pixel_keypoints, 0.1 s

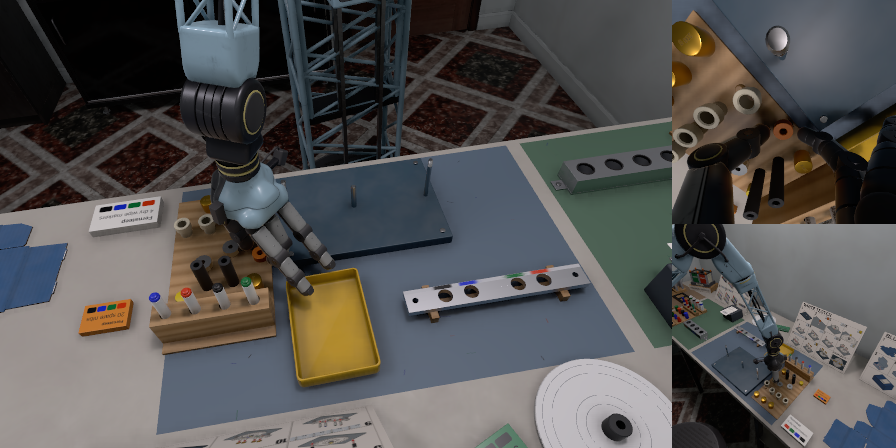R -134 41 750, 2 68 73, 83 39 -39, 36, tips 0 -31 176, 30 125 157, 0 28 178, -30 125 157. Base. Camera 620, -6 -64 -77

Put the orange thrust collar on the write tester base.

R412462506409526506437548504t500500500i500501500m500500500r500501500
